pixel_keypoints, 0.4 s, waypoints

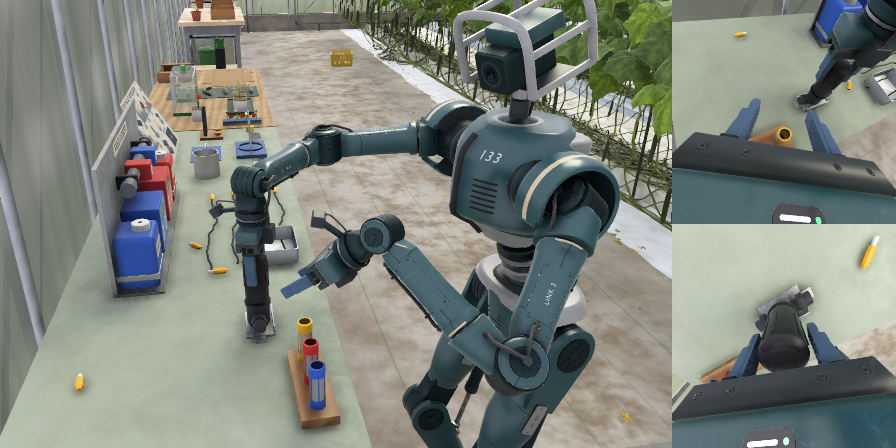R -173 104 1337, 1 90 43, 14 -43 89, 62. L -72 108 1154, -72 44 53, 38 -39 84, 64. Base. Camera 792, 0 -91 -42

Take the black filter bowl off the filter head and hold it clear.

R416495500403578512436562489 L507545500470569500451601500
